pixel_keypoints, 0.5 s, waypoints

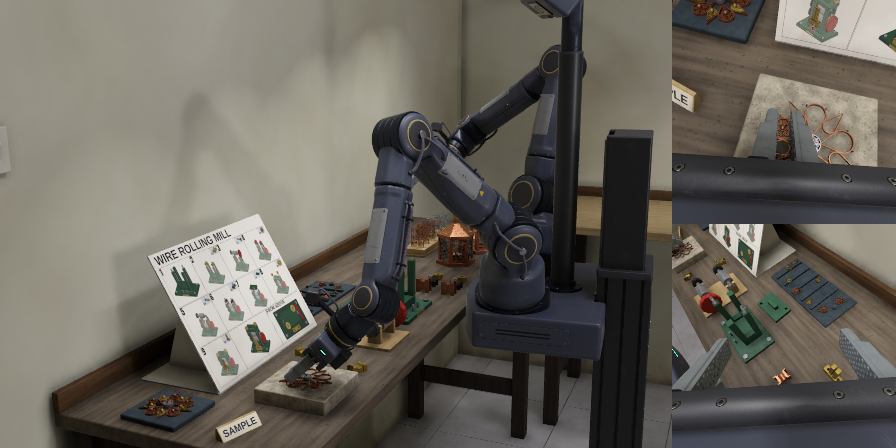R 232 -100 2200, -64 71 -30, -50 -9 86, 110. L -79 283 1552, -67 64 37, 30 -22 93, 12. Camera 670, -2 -98 -22

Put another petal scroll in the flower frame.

R612397500599445500571441500 L494619530458671531452679532
